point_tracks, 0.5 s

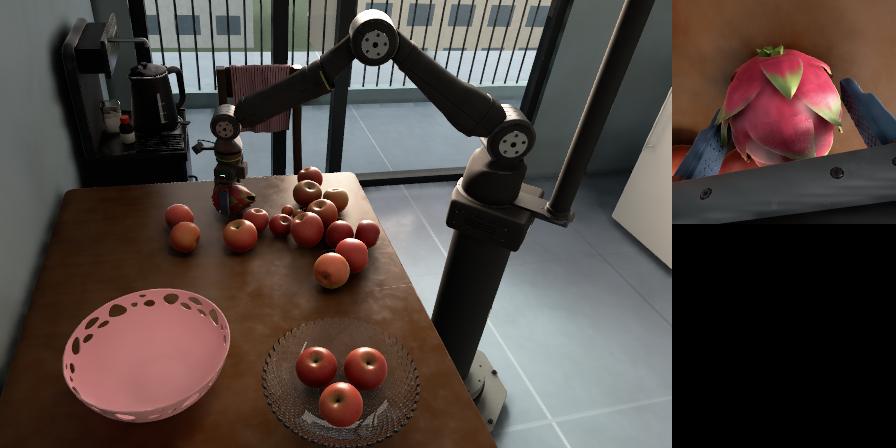R -282 -67 1392, -7 81 59, 12 -58 81, 98. Camera 1569, 7 -81 -58
0: (227.8, 158.9, 1.322)
1: (223.5, 210.4, 1.344)
2: (235.9, 186.7, 1.440)

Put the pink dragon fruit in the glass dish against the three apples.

0: (227.8, 158.9, 1.322)
1: (224.0, 209.4, 1.348)
2: (235.4, 187.5, 1.436)
